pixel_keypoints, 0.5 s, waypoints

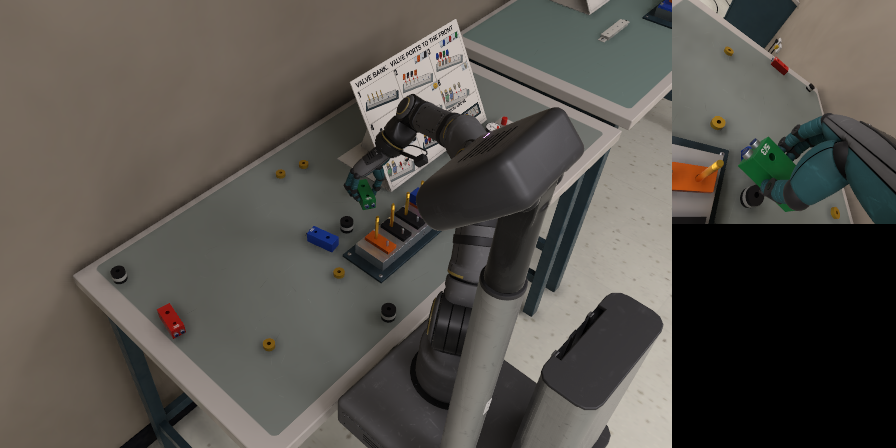R 66 -68 1496, 0 70 71, -96 20 -19, 24, tips 13 22 104, 20 58 105, 6 58 105. Base. Camera 1173, 0 -70 -71

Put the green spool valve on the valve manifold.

R570375505572433506562442503t503533485i498483495m499484493 B500500500
